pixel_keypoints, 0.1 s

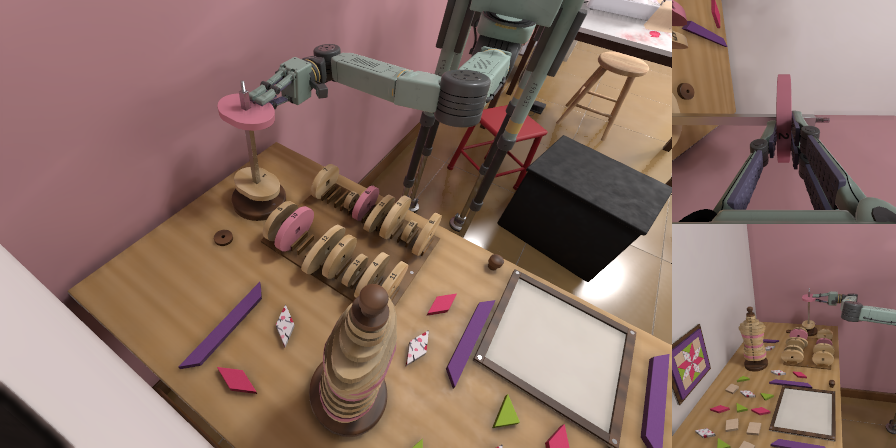R -162 -260 784, -58 60 -55, 6 -65 -76, 15. Base. Camera 695, 6 -65 -76

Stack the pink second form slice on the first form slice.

R460316545427357545426341553 B500500500
